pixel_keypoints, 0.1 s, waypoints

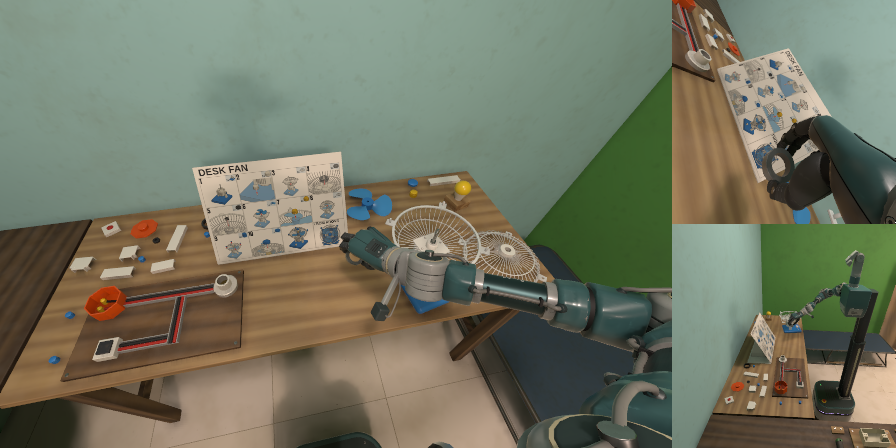R 51 78 674, -12 23 97, -75 -66 7, 39, tips 15 21 124, 24 76 125, 6 75 125, -10 43 56, -22 41 51. Base. Camera 727, 0 -66 -75

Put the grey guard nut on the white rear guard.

R533525492528546494515528492t501510498i499494499m500496499r500500500l500501499 B500500500
